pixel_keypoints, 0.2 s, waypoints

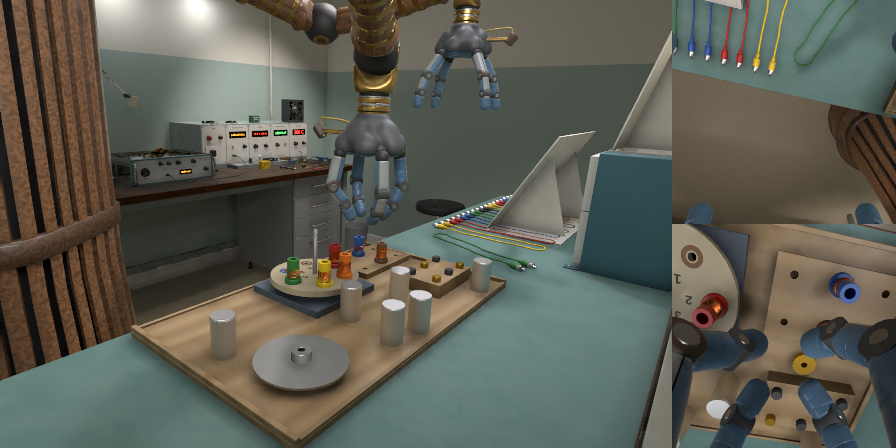R 58 -23 838, -4 97 26, 96 -3 28, 41, tips 0 -31 179, 31 0 179, 0 30 179, -31 0 179. L 303 -303 1108, -3 96 26, 31 26 -91, 195, tips 0 110 179, 110 0 179, 0 -110 179, -110 0 179. Camera 330, 3 -96 -26

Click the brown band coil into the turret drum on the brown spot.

R542398541523491541553489540t500500500i499500500m500500500r500500500 L625241500646318500598317500
